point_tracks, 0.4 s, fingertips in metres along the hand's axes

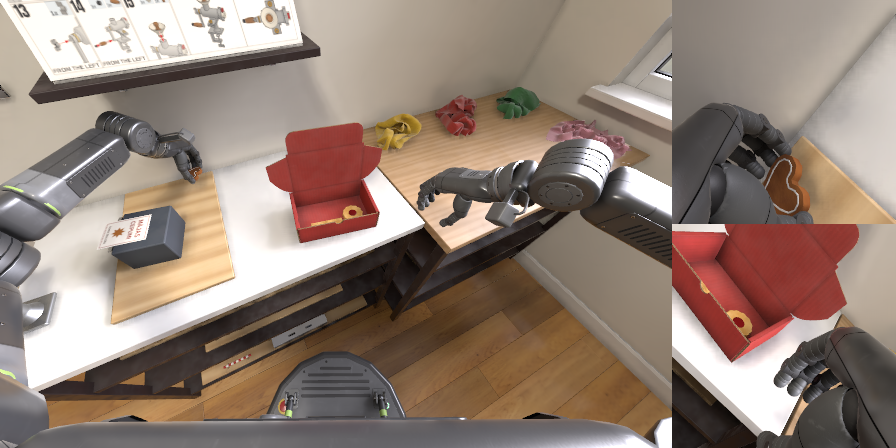R 211 -24 501, -7 53 85, -62 -69 38, 40, tips 15 20 125, 21 74 126, 4 74 126, -12 75 122, -27 77 109. L -424 -155 698, 0 60 80, 10 80 -59, 50, tips 15 -16 125, 21 -81 125, 4 -80 125, -13 -75 121, -27 -77 109. Base. Camera 536, 0 -60 -80
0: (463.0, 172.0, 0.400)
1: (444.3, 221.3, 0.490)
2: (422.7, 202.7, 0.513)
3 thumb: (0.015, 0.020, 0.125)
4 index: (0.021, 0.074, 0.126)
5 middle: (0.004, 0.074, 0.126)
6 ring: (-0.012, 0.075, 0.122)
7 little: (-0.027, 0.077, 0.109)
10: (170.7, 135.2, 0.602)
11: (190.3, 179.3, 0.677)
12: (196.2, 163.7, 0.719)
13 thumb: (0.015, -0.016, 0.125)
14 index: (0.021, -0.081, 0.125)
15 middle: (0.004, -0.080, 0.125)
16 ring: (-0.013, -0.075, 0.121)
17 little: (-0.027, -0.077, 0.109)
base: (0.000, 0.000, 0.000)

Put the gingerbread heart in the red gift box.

3 thumb: (0.015, 0.019, 0.125)
5 middle: (0.004, 0.075, 0.126)
7 little: (-0.028, 0.077, 0.109)
10: (170.0, 134.5, 0.600)
11: (190.4, 177.0, 0.680)
12: (195.2, 164.8, 0.712)
13 thumb: (0.016, -0.026, 0.123)
14 index: (0.020, -0.074, 0.124)
15 middle: (0.004, -0.078, 0.125)
